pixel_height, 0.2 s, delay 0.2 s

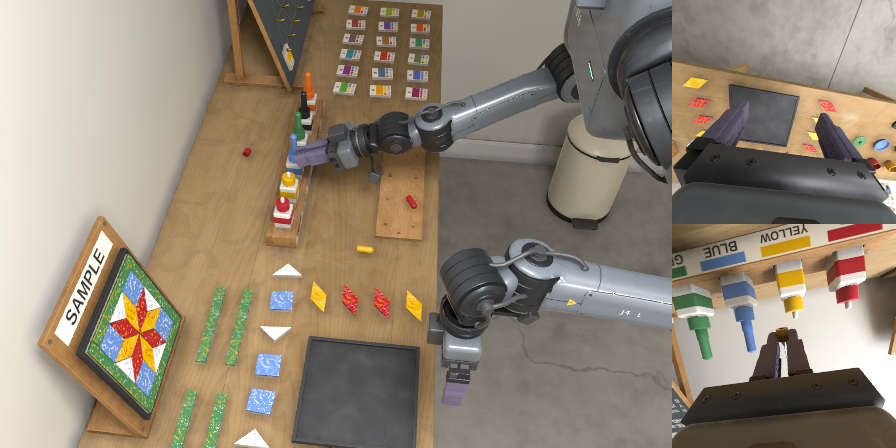R -67 984 1083, -92 39 10, -11 -1 -99, 15. L 178 910 535, 0 100 0, -11 0 -99, 94. Base. Camera 1119, 0 74 67, 100 0 0

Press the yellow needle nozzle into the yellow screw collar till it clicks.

R291163128503500522485 L451366209 B500500500
